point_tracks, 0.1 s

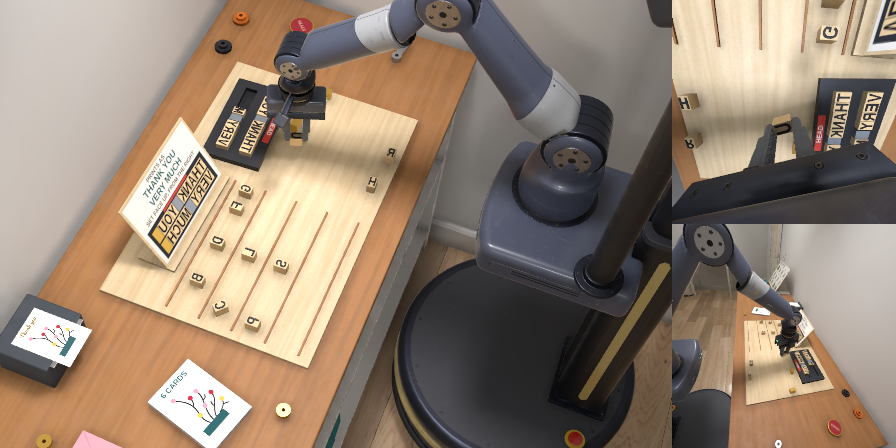R -79 -179 1942, -4 55 84, -100 -4 -2, 24. Base. Camera 1617, 4 -55 -84
0: (295.6, 92.9, 1.842)
1: (306.5, 133.2, 1.942)
2: (284.2, 132.3, 1.941)
base: (0.000, 0.000, 0.000)

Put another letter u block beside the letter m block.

0: (270.7, 72.0, 1.867)
1: (279.9, 113.7, 1.967)
2: (262.6, 110.9, 1.969)
